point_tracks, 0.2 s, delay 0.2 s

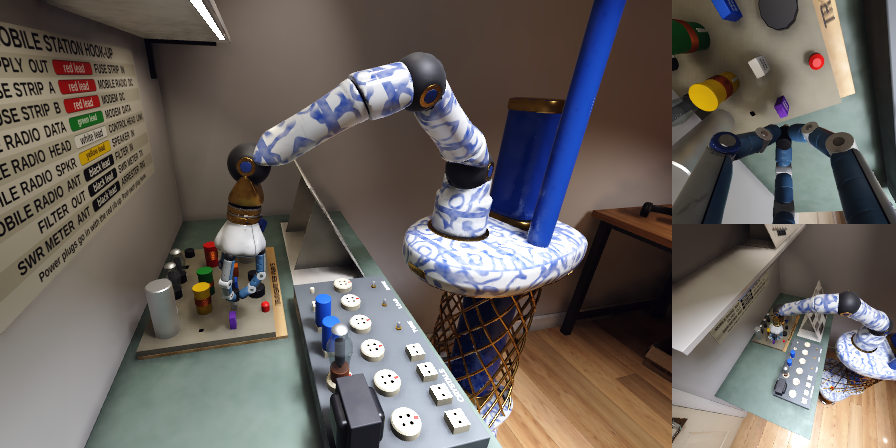R -197 132 655, -18 94 28, 74 32 -59, 10, tips 0 -12 146, 12 7 146, -11 6 146. Base. Camera 497, 3 -92 -40
0: (240.7, 233.4, 0.621)
1: (230.0, 287.4, 0.664)
2: (238.5, 294.1, 0.646)
3: (0.000, -0.012, 0.146)
4: (0.012, 0.007, 0.146)
5: (-0.011, 0.006, 0.146)
base: (0.000, 0.000, 0.000)

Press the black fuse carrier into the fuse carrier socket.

0: (281.3, 230.1, 0.625)
1: (270.5, 281.6, 0.677)
2: (276.1, 289.3, 0.655)
3: (0.000, 0.007, 0.134)
4: (-0.013, -0.008, 0.127)
5: (0.013, -0.008, 0.127)
